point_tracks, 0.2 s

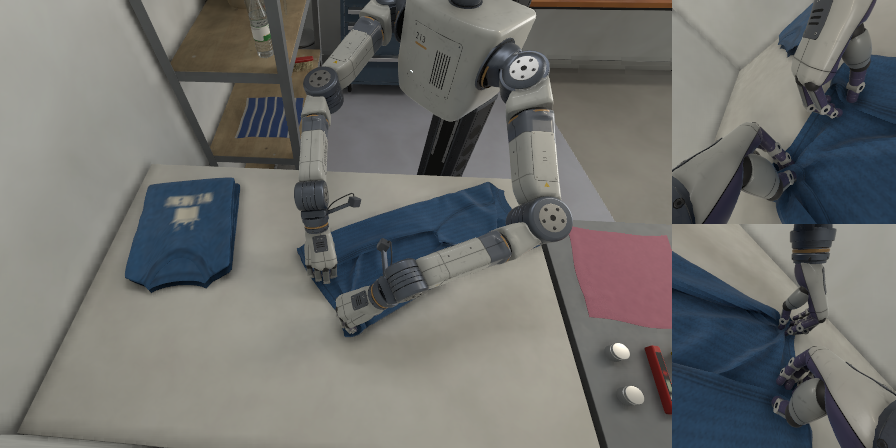R -20 122 901, 3 54 84, 17 82 -54, 16, tips 15 32 124, 21 63 125, 4 64 125, -13 58 122, -28 59 109. L 39 223 832, 2 54 84, 99 -15 7, 1, tips 16 -34 124, 22 -49 125, 8 -50 125, -13 -47 122, -28 -49 109. Base. Camera 1641, -2 -54 -84
0: (325.6, 246.6, 0.801)
1: (326.7, 262.1, 0.911)
2: (328.9, 274.2, 0.892)
3: (0.015, 0.032, 0.124)
4: (0.021, 0.063, 0.125)
5: (0.004, 0.064, 0.125)
6: (-0.013, 0.058, 0.122)
7: (-0.028, 0.059, 0.109)
10: (351.6, 294.8, 0.732)
11: (354.9, 311.6, 0.833)
12: (346.6, 313.1, 0.831)
13: (0.016, -0.034, 0.124)
14: (0.022, -0.049, 0.125)
15: (0.008, -0.050, 0.125)
16: (-0.013, -0.047, 0.122)
17: (-0.028, -0.049, 0.109)
base: (0.000, 0.000, 0.000)

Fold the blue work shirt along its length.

0: (325.1, 247.4, 0.804)
1: (326.2, 262.4, 0.915)
2: (328.5, 275.1, 0.894)
3: (0.015, 0.030, 0.124)
6: (-0.013, 0.059, 0.122)
7: (-0.028, 0.060, 0.109)
10: (350.6, 294.7, 0.732)
11: (353.8, 311.4, 0.833)
12: (345.9, 312.8, 0.832)
13: (0.020, -0.074, 0.103)
14: (0.018, -0.026, 0.113)
15: (0.005, -0.038, 0.119)
16: (-0.012, -0.047, 0.122)
17: (-0.027, -0.049, 0.109)
